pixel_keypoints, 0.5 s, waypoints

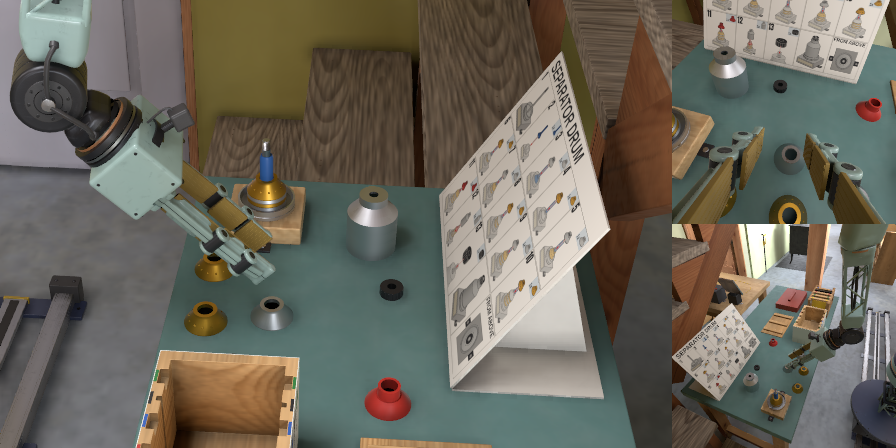R -109 33 1405, 64 57 51, 10 60 -79, 56. Camera 971, 3 -80 -60

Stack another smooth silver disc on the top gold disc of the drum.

R356480500420534498420589498
